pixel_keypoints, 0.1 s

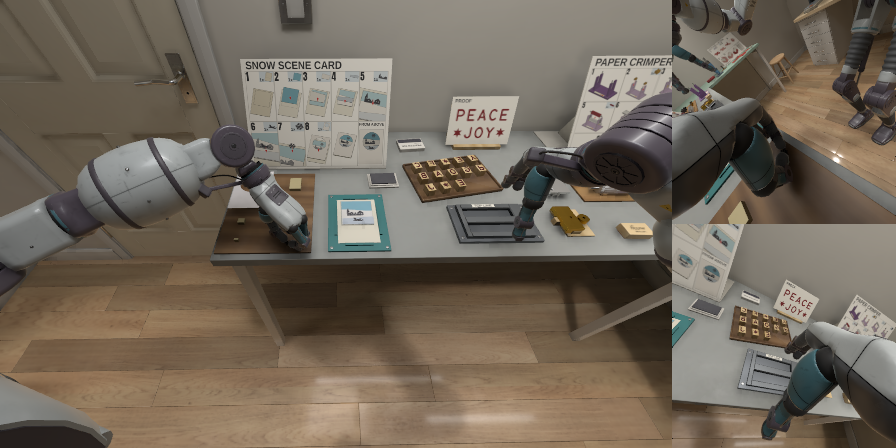R 363 -38 551, 0 63 77, 29 -74 61, 119, tips 21 -14 152, 30 130 154, 6 130 155. L -112 46 667, 3 65 76, -87 -35 34, 0, tips 24 -44 133, 27 -72 135, 9 -54 86. Base. Head 17 51. Camera 558, 0 -64 -77

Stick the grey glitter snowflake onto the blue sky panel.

R713397500 L445475498t500499500i500501500m500500501 B500500500
